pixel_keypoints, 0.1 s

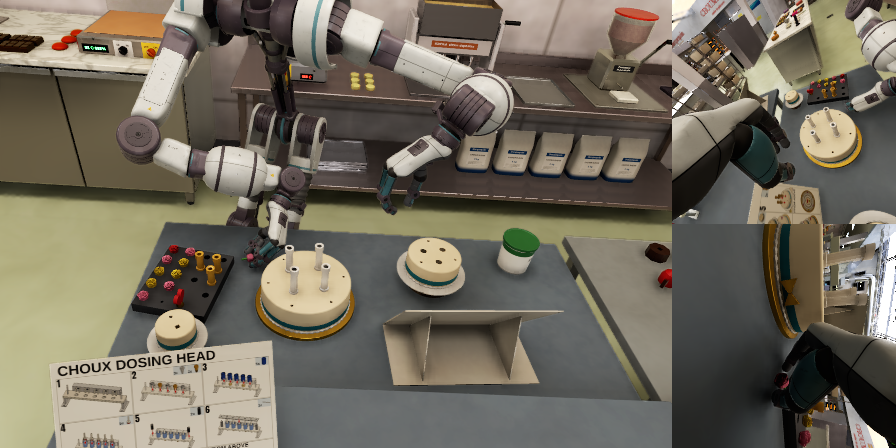R -251 96 1489, -74 65 19, 33 59 -73, 22, tips 22 29 153, 22 88 155, 9 54 93. L 146 -52 1149, -8 79 61, 91 -20 37, 28, tips 21 -34 153, 30 -82 155, 6 -82 155. Base. Camera 1021, 8 -79 -61

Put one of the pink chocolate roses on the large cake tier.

R444507500414541498417552502t500505500i500496500m500500500 L570397500570463499554468501t500501500m500500499
